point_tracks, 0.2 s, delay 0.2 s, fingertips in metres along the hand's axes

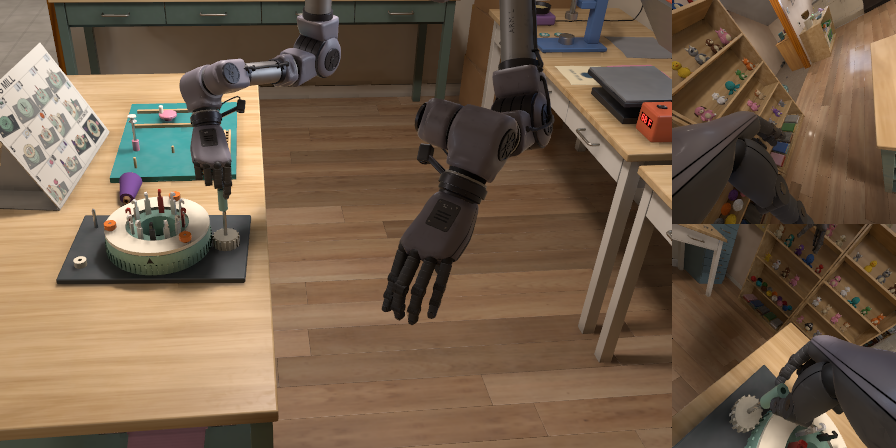R -243 -72 1544, -3 85 52, 29 51 -81, 5, tips 16 32 124, 22 61 126, 5 44 66, -12 42 59, -28 40 53. L 114 86 1005, -3 84 55, 62 -41 66, 96, tips 15 12 123, 26 -105 124, 5 -106 125, -16 -106 122, -40 -102 103. Base. Camera 947, 3 -84 -55
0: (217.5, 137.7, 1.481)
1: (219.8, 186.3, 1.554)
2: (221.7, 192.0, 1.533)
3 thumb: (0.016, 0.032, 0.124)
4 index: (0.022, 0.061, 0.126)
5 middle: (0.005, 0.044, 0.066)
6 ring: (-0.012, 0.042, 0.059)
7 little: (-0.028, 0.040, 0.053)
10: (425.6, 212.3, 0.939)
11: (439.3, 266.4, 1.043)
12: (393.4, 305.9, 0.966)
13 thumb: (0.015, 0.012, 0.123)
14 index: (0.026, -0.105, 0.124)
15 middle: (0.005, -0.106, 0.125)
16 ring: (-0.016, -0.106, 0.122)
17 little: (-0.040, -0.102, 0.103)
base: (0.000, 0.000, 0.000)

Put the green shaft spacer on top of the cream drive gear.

0: (218.3, 141.9, 1.488)
1: (220.8, 191.2, 1.558)
2: (222.2, 195.5, 1.541)
3 thumb: (0.017, 0.037, 0.123)
4 index: (0.021, 0.055, 0.124)
10: (425.5, 212.3, 0.940)
11: (439.2, 266.4, 1.044)
12: (393.4, 305.9, 0.967)
